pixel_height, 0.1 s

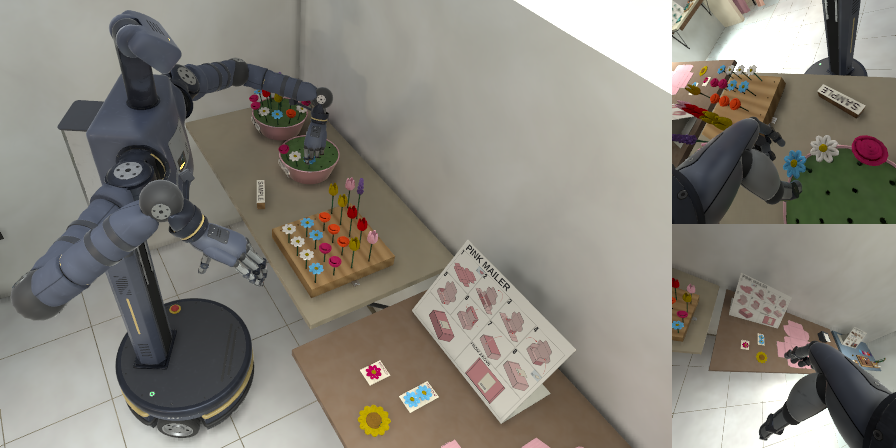R -154 824 687, 0 100 0, 100 0 0, 96, tips 15 -12 123, 21 106 124, 4 106 125, -13 107 122, -28 104 102. L -15 1193 1568, -1 96 26, 18 -26 95, 38, tips 15 -10 124, 15 -83 126, 6 -44 74, -10 -40 66, -21 -40 59. Base. Camera 1321, 5 70 71, 100 -7 0

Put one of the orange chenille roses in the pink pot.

R231269496t500500500 L310151157497500499499t499500500i500500500m500500500r500500501l500501501 B500500500
